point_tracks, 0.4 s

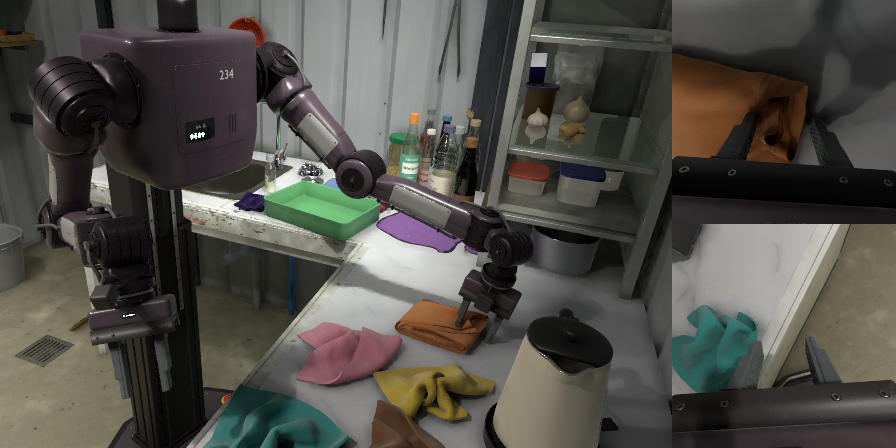R -271 230 743, 15 99 4, -98 16 -11, 45. L 297 225 1118, -21 84 49, 82 42 -37, 58. Camera 676, 5 -91 -42
0: (131.1, 301.5, 0.738)
1: (168.4, 379.6, 0.747)
2: (122.0, 388.3, 0.740)
10: (493.1, 283.7, 1.058)
11: (490.1, 336.8, 1.103)
12: (456.5, 318.7, 1.132)

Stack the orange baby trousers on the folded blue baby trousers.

0: (131.2, 301.4, 0.738)
1: (168.4, 379.5, 0.747)
2: (122.0, 388.1, 0.740)
10: (492.3, 284.6, 1.060)
11: (486.6, 336.5, 1.107)
12: (455.5, 318.8, 1.133)
